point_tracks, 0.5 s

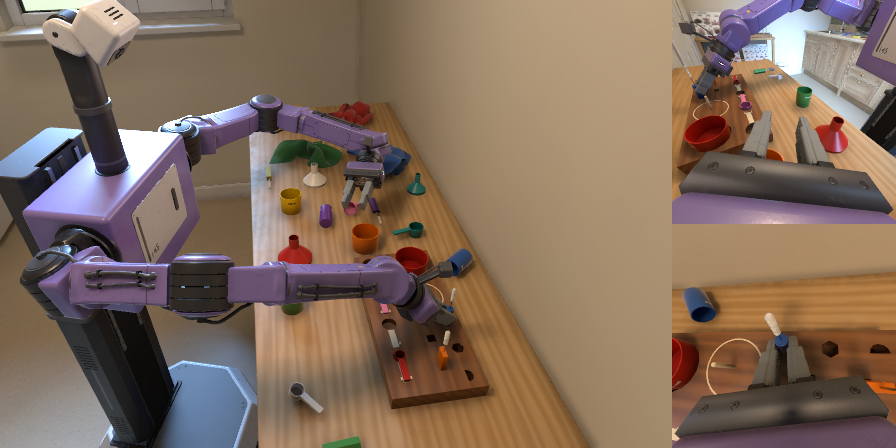R 229 191 1024, 66 42 62, 32 58 -75, 15. L 45 -53 1213, -30 77 -56, -93 -10 36, 36. Base. Camera 844, 0 -79 -61
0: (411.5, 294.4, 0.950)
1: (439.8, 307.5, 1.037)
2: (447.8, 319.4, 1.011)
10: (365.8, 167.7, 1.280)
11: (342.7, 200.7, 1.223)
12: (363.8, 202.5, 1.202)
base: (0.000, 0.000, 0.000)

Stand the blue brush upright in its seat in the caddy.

0: (410.9, 296.3, 0.953)
1: (437.7, 306.9, 1.045)
2: (448.9, 323.6, 1.009)
10: (365.8, 167.6, 1.280)
11: (342.6, 200.6, 1.223)
12: (363.7, 202.4, 1.202)
